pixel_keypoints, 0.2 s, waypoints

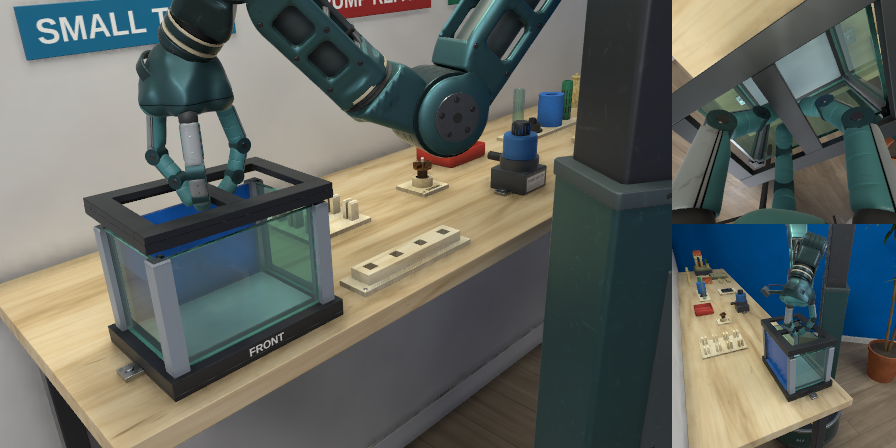R -146 -33 662, 5 92 39, 95 8 -31, 21, tips 0 -14 152, 23 13 153, -13 8 150. Base. Camera 1238, -6 -92 -38

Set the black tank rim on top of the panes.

R349288499357455494377456501t501507497i485489493m506503499 B500500499
